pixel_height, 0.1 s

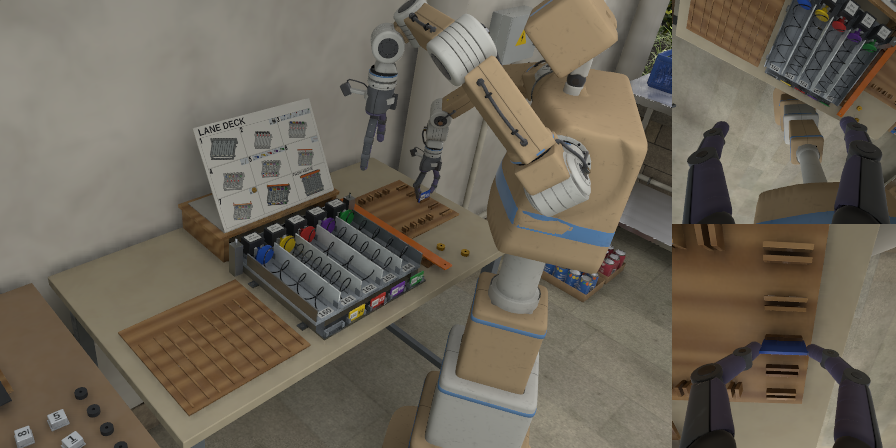R 408 1071 1867, 0 100 0, 73 0 68, 51, tips 0 -34 146, 0 34 146. L 137 610 1233, 0 100 0, 29 0 96, 126, tips 0 75 146, 0 -74 147. Base. Camera 1105, 5 55 83, 100 -9 0

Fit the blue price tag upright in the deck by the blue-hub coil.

R425184064500500500484t500517496i500475493 L372148495 B500500500
